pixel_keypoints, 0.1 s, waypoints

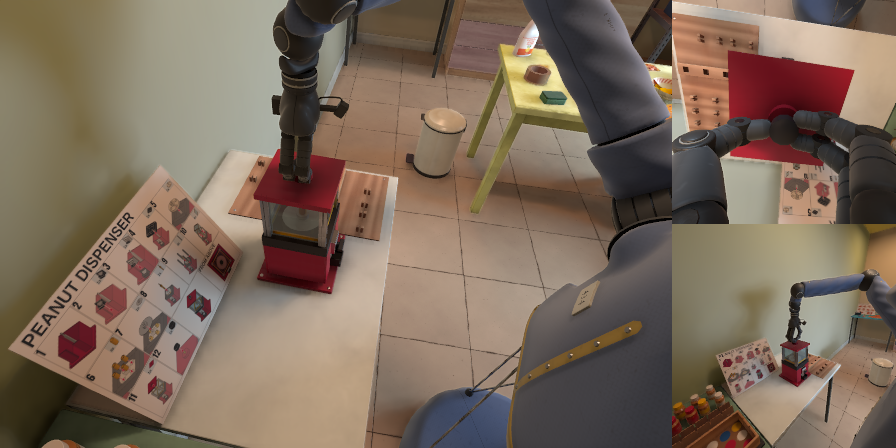R -70 -114 764, -5 67 74, -13 73 -67, 22, tips 0 -25 159, 15 20 159, -15 18 160. Base. Camera 788, 5 -67 -74

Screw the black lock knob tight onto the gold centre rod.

R464338499469410492461422507t500508496i500492496m500496498 B500500500
